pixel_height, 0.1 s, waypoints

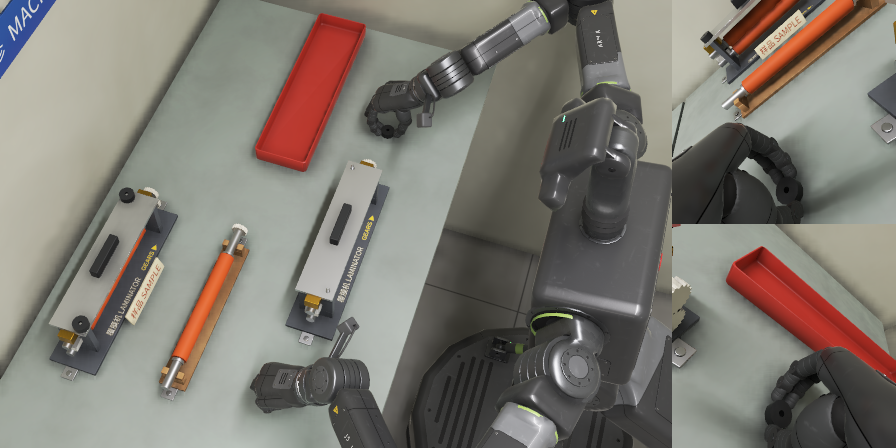R 122 1441 1107, 0 100 -1, -95 0 33, 22, tips 15 28 124, 24 64 125, 6 65 125, -10 43 56, -22 42 51. L -76 1441 532, 0 100 0, 95 0 -33, 22, tips 15 -28 124, 24 -64 125, 6 -66 125, -10 -43 56, -22 -41 51. Base. Camera 1456, 1 85 52, 100 -1 0

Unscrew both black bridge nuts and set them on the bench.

R387129014500500500503t500499500i500502500m500502500r500500500l500500500 L283394014500500500503t500502500i500498500m500498500r500500500l500500500 B500500500
